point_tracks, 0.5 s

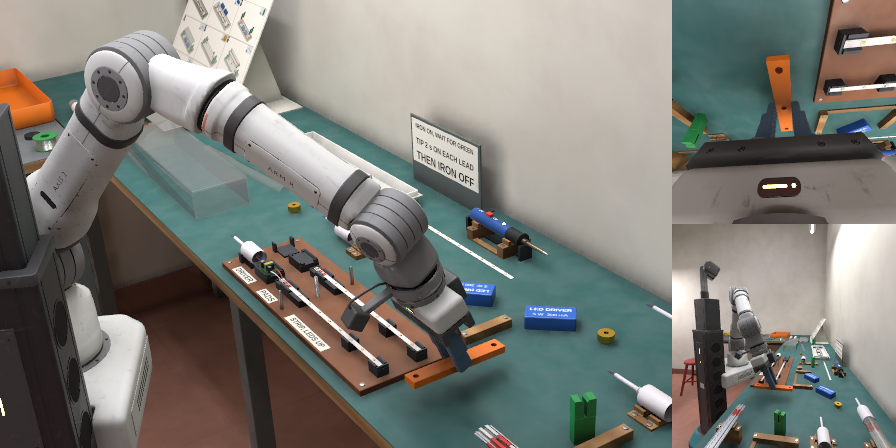R 149 165 1274, 40 72 56, -49 -35 80, 21. Base. Camera 761, -8 -90 -43
0: (420.1, 288.6, 1.206)
1: (463.3, 361.7, 1.257)
2: (444.2, 346.9, 1.290)
base: (0.000, 0.000, 0.000)

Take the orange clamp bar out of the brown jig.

0: (421.0, 310.3, 1.220)
1: (459.0, 377.9, 1.279)
2: (449.6, 370.5, 1.295)
